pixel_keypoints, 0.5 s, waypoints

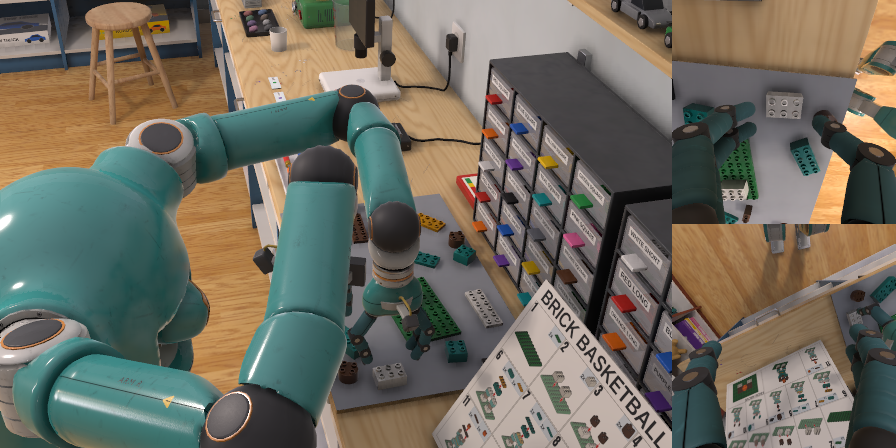R -11 146 985, 1 82 57, 18 -56 81, 126, tips 0 -75 146, 12 74 147, -12 74 147. L 85 197 1267, 2 83 56, -97 15 -20, 58, tips 0 38 146, 12 -37 147, -12 -36 146. Base. Camera 955, -1 -82 -57

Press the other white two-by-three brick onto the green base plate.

R488561500 L555630520528722519576709519t500500500i500500500m500500500 B500500500
